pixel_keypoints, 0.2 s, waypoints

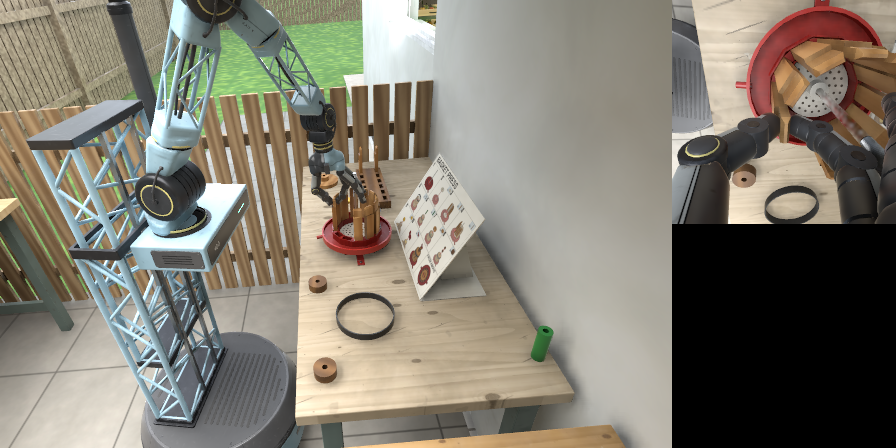R -8 -84 1339, 16 83 54, 99 -16 -4, 3, tips 0 -14 176, 30 100 175, 0 12 178, -30 94 176. Base. Camera 829, -6 -84 -54

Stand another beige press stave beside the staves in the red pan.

R490416504494464504498464504t500513494i500500500m500478490 B500500500
